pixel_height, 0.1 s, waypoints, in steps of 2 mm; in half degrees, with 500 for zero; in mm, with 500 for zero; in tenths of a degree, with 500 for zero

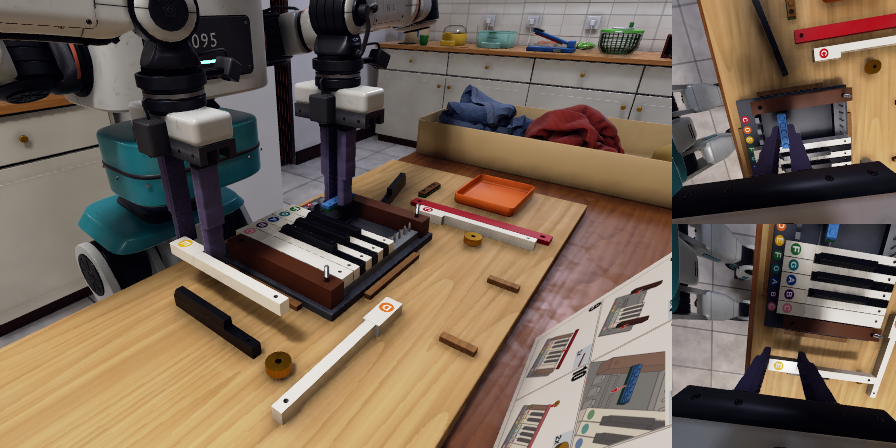R -172 262 457, 0 100 0, 78 1 -63, 49. L 3 265 606, 0 100 0, 78 0 -62, 15. Base. Camera 1145, 0 46 89, 100 0 0

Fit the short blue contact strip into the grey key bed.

R199239442500499500494 L338197438510500505495 B501500500
